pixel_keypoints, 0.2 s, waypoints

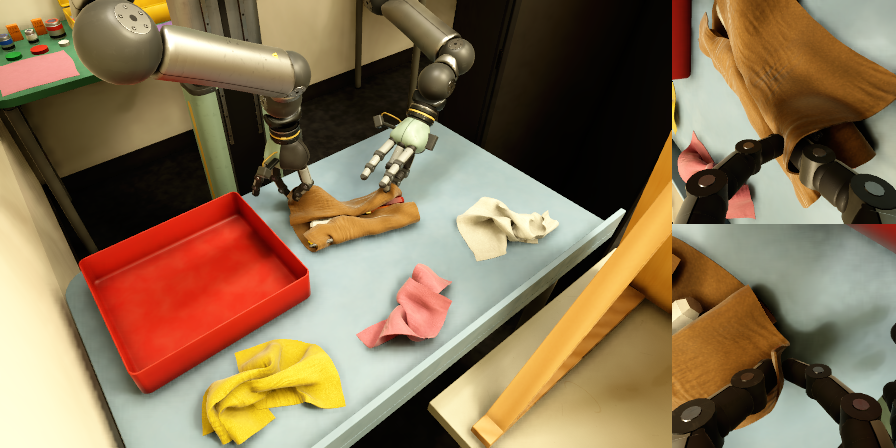R -98 -68 1013, 2 71 70, -92 -26 29, 0, tips 0 -11 146, 23 77 145, 0 5 148, -23 78 145. L 116 -84 997, -40 90 16, 47 5 88, 0, tips 0 10 146, 23 -86 141, 0 -6 148, -23 -89 140. Base. Camera 714, -2 -71 -70

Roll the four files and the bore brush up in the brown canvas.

R450384499t500517492i500501500m500474485r500500500 L576362499t500476487i500507504m500535477r500502501 B500500500
